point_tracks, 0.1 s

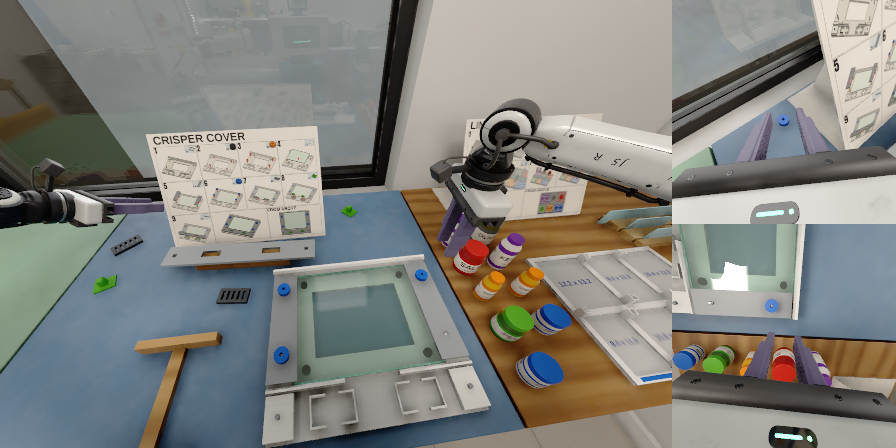R 249 44 501, 1 71 70, -2 -70 71, 34. L -524 -54 639, 33 -10 94, 92 27 -29, 42. Base. Camera 498, 0 -71 -71
0: (468.5, 200.9, 0.417)
1: (451.1, 252.3, 0.482)
2: (442.1, 233.8, 0.520)
10: (95.2, 205.1, 0.526)
11: (158.8, 206.9, 0.630)
12: (143.9, 201.5, 0.648)
base: (0.000, 0.000, 0.000)

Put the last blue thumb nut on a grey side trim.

0: (468.6, 200.6, 0.417)
1: (451.1, 252.1, 0.482)
2: (442.1, 233.6, 0.520)
10: (116.0, 199.0, 0.550)
11: (170.9, 198.7, 0.661)
12: (153.1, 195.8, 0.671)
